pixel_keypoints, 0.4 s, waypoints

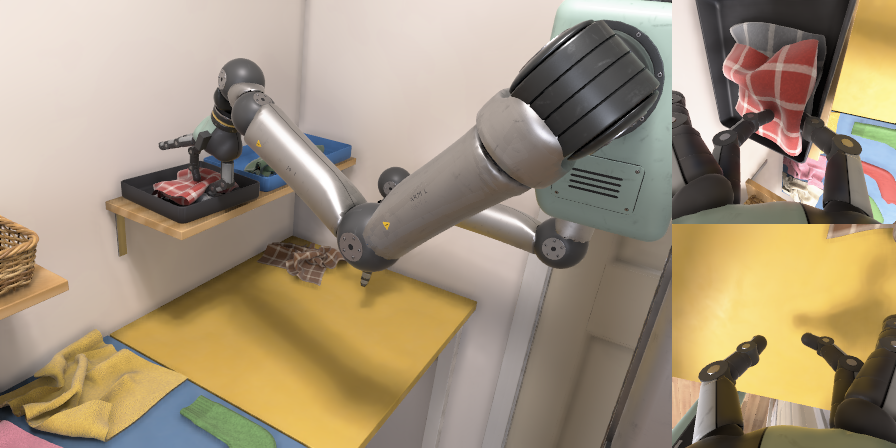R 74 117 1342, -24 87 43, 21 -38 90, 40, tips 0 -30 145, 23 103 129, 0 28 146, -23 102 129. L -254 -83 1098, -41 66 63, 69 67 -26, 23, tips 0 21 145, 23 -103 129, 0 -19 147, -23 -103 129. Base. Camera 1549, 8 -91 -41

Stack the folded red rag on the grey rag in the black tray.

R544507500528580502532565498t500499500i500500500m500500500r500500500 L392333484378418483364393483t500500500i500500500r500500500 B500500500
